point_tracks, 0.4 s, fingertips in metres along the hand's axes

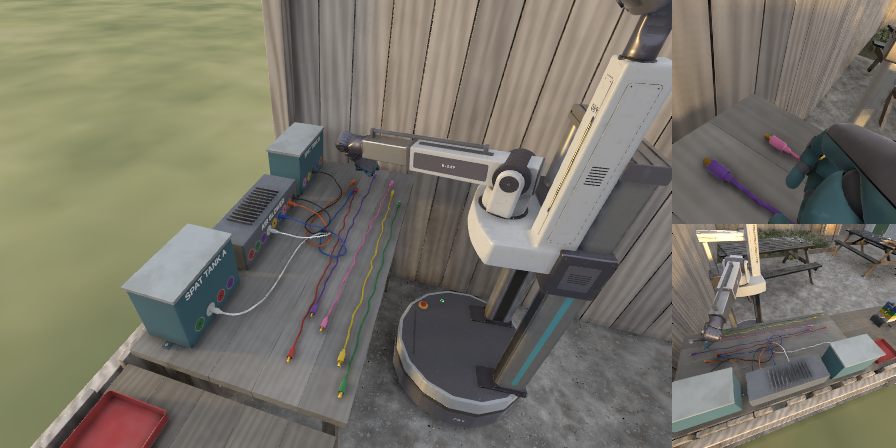R 140 -242 1635, -5 46 89, 99 15 -2, 10, tips 17 27 104, 17 68 105, 6 36 87, -9 32 78, -18 32 70. Base. Camera 902, 2 -78 -62
0: (368.7, 154.6, 1.528)
1: (362.0, 170.5, 1.635)
2: (368.4, 171.4, 1.634)
3 thumb: (0.017, 0.027, 0.104)
4 index: (0.017, 0.068, 0.105)
5 middle: (0.006, 0.036, 0.087)
6 ring: (-0.009, 0.032, 0.078)
7 little: (-0.018, 0.032, 0.070)
base: (0.000, 0.000, 0.000)

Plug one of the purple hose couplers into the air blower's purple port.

0: (374.8, 157.1, 1.585)
1: (369.5, 172.1, 1.694)
2: (375.6, 173.3, 1.690)
3 thumb: (0.016, 0.027, 0.104)
